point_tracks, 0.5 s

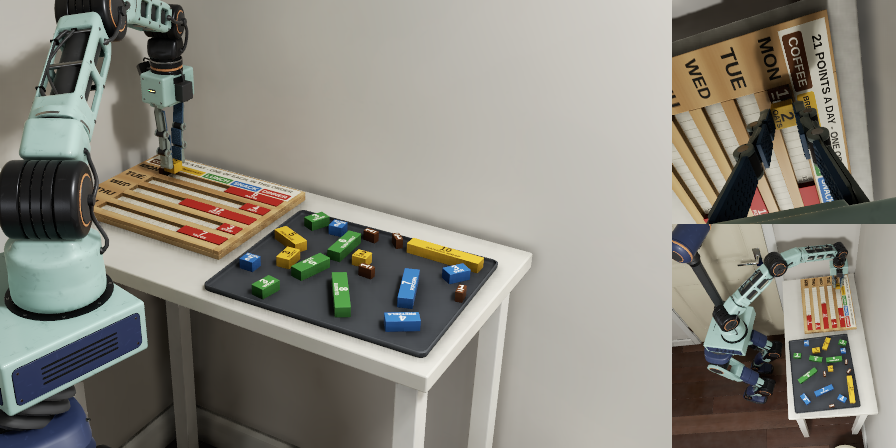R -337 -142 1963, -2 89 46, 51 -38 77, 25. Base. Camera 845, 1 -89 -46
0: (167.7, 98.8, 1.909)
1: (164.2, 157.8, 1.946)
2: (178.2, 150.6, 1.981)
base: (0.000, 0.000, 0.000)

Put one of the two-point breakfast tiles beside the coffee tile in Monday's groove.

0: (167.6, 106.5, 1.917)
1: (165.8, 164.2, 1.959)
2: (176.4, 158.6, 1.985)
